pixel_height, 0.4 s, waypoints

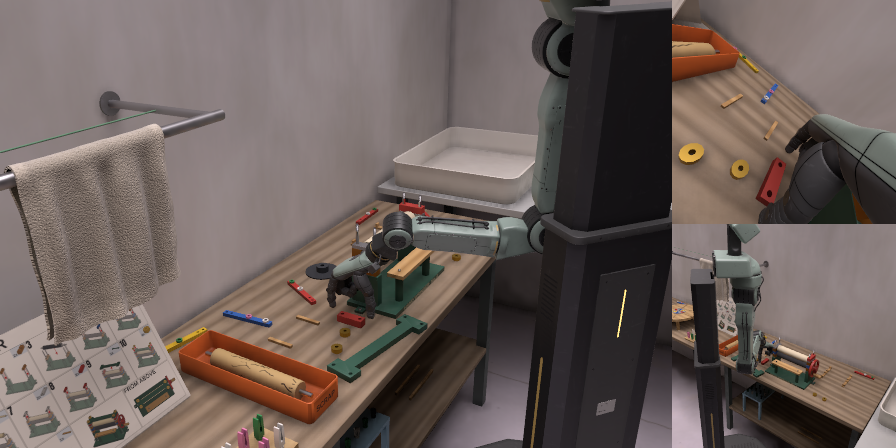R 12 817 1393, 1 100 0, -85 0 53, 64, tips 19 0 149, 19 112 150, 8 53 90, -13 49 79. Base. Camera 866, -1 39 92, 100 3 0

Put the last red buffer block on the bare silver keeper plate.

R350307043500500501499t500502500i500499500m500500500r500500500 B500500500
